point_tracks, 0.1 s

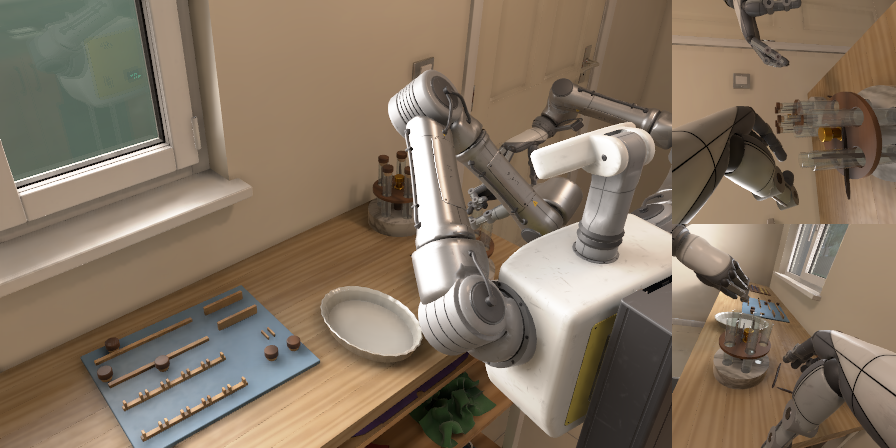R 466 -109 1601, -11 97 20, -97 -6 -23, 104, tips 9 -10 133, 25 112 135, 6 113 135, -11 113 131. L 299 -17 1398, -77 43 46, -9 65 -76, 6, tips 17 -34 122, 18 -67 124, 7 -47 80, -10 -43 71. Base. Camera 1799, -1 -84 -54
0: (522.2, 134.7, 1.577)
1: (535.6, 182.7, 1.616)
2: (492.7, 179.1, 1.587)
3: (0.009, -0.010, 0.133)
4: (0.025, 0.112, 0.135)
5: (0.006, 0.113, 0.135)
6: (-0.011, 0.113, 0.131)
10: (514.8, 191.1, 1.342)
11: (467.2, 219.0, 1.388)
12: (466.4, 211.6, 1.408)
13: (0.017, -0.034, 0.122)
14: (0.018, -0.067, 0.124)
15: (0.007, -0.047, 0.080)
16: (-0.010, -0.043, 0.071)
base: (0.000, 0.000, 0.000)

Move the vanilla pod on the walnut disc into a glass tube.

0: (522.0, 134.7, 1.577)
1: (535.4, 182.7, 1.616)
2: (492.5, 179.1, 1.588)
5: (0.007, 0.113, 0.135)
10: (503.6, 181.4, 1.337)
11: (463.9, 218.5, 1.385)
12: (461.2, 210.7, 1.405)
